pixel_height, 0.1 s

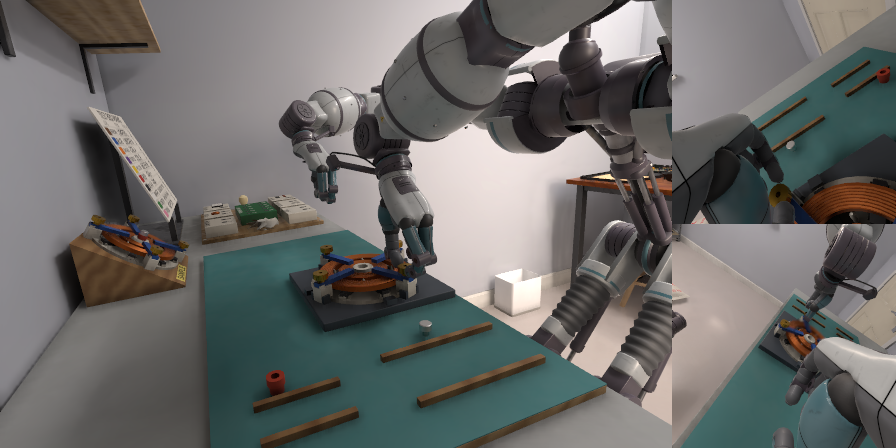R -45 189 982, 1 100 0, 34 0 -94, 17, tips 24 32 133, 25 84 135, 9 54 92. L 96 243 592, -1 100 0, -32 0 95, 14, tips 25 -34 133, 26 -82 135, 9 -54 93. Base. Camera 313, -2 25 97, 100 9 0

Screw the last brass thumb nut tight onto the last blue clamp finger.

R325202124500500500499t499501500i500500500m500500500 L406270069500498498501t500500500i500500500m500500499 B500500500
